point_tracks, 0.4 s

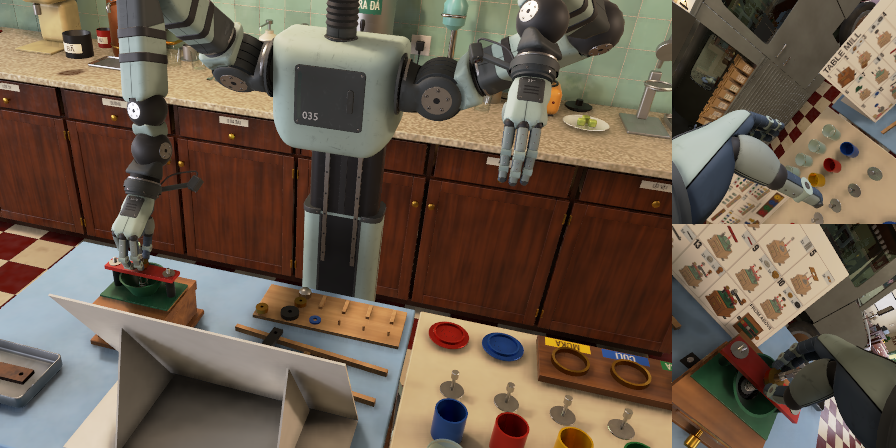R -353 65 1065, -5 86 51, -26 48 -83, 18, tips 12 23 104, 20 53 105, 5 54 105, -8 36 47. L 242 -88 831, -6 86 51, 25 -48 84, 81, tips 13 10 103, 18 -89 104, 3 -89 105, -11 -90 102. Base. Camera 776, 6 -86 -51
0: (131.6, 200.9, 1.003)
1: (145.7, 253.5, 1.080)
2: (134.4, 264.6, 1.049)
3: (0.012, 0.023, 0.104)
4: (0.020, 0.053, 0.105)
5: (0.005, 0.054, 0.105)
6: (-0.008, 0.036, 0.047)
10: (524.8, 77.1, 0.770)
11: (506.3, 147.5, 0.873)
12: (505.9, 175.3, 0.789)
13: (0.013, 0.010, 0.103)
14: (0.018, -0.089, 0.104)
15: (0.003, -0.089, 0.105)
16: (-0.011, -0.090, 0.102)
base: (0.000, 0.000, 0.000)

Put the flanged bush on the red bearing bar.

0: (131.9, 204.7, 1.007)
1: (143.7, 259.1, 1.078)
2: (137.0, 265.8, 1.059)
3: (0.013, 0.039, 0.099)
4: (0.019, 0.047, 0.103)
5: (0.004, 0.046, 0.102)
6: (-0.008, 0.035, 0.048)
10: (524.7, 76.8, 0.771)
11: (506.4, 147.2, 0.874)
12: (506.0, 175.0, 0.789)
